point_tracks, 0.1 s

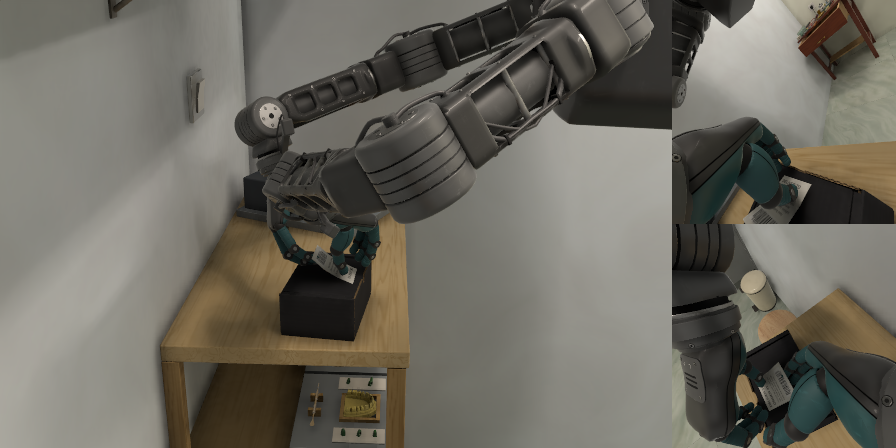R -19 23 1304, 81 56 17, -53 83 -19, 68, tips 15 5 125, 21 88 125, 4 88 125, -13 89 122. L 30 64 1286, -1 79 61, -79 37 -49, 26, tips 15 -26 124, 21 -67 126, 4 -67 125, -12 -68 121. Base. Camera 1473, -1 -94 -35
0: (264.7, 196.2, 1.283)
1: (337.7, 214.9, 1.312)
2: (309.8, 258.4, 1.295)
3: (0.015, 0.005, 0.125)
4: (0.021, 0.088, 0.125)
5: (0.004, 0.088, 0.125)
6: (-0.013, 0.089, 0.122)
10: (354.6, 202.8, 1.212)
11: (342.1, 267.1, 1.274)
12: (363.7, 256.0, 1.297)
13: (0.015, -0.026, 0.124)
14: (0.021, -0.067, 0.126)
15: (0.004, -0.067, 0.125)
16: (-0.012, -0.068, 0.121)
base: (0.000, 0.000, 0.000)

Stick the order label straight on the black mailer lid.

0: (265.9, 197.5, 1.284)
1: (338.9, 216.0, 1.313)
2: (311.0, 259.8, 1.296)
4: (0.022, 0.088, 0.125)
5: (0.004, 0.089, 0.126)
6: (-0.012, 0.089, 0.122)
10: (356.4, 203.4, 1.222)
11: (344.4, 267.3, 1.284)
12: (365.6, 256.1, 1.307)
